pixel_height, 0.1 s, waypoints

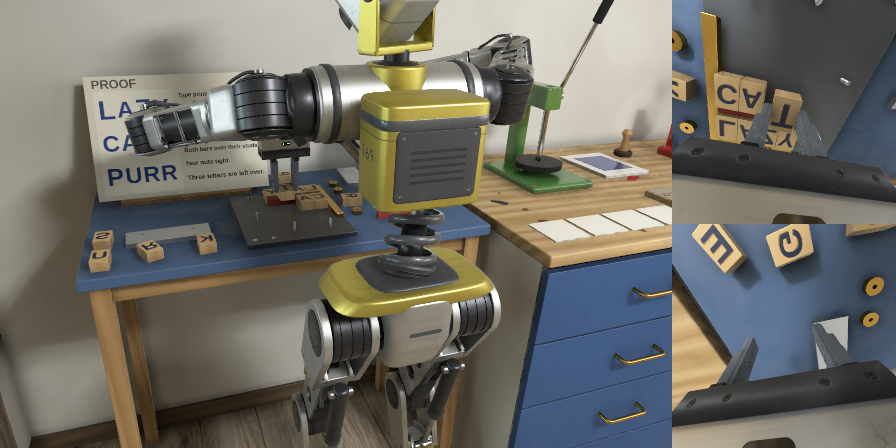R 145 414 1363, 0 100 0, -97 0 -24, 74. L -114 419 1158, 0 100 0, -95 0 -32, 33. Base. Camera 490, 1 41 91, 100 -1 0

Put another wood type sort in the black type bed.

R387158077500501500500 L284191057500500500490 B500500500
